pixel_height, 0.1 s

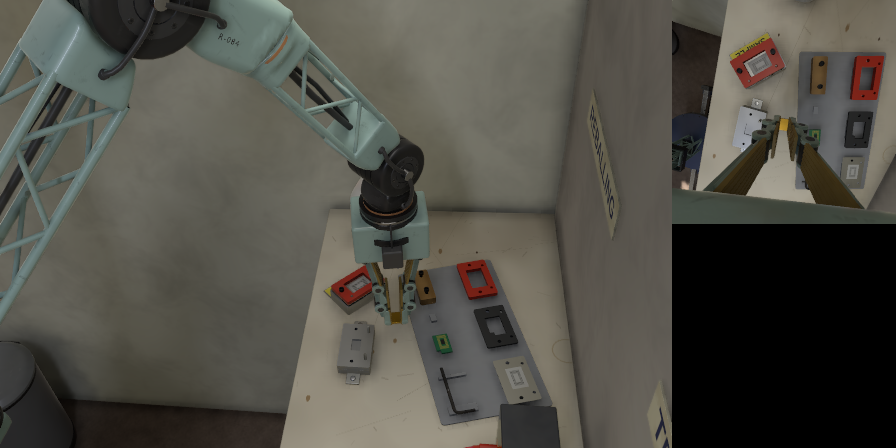R 19 986 846, 1 100 1, 100 -1 1, 15. Camera 1059, -6 67 74, 100 9 0

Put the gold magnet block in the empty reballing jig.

R369319072499510501498
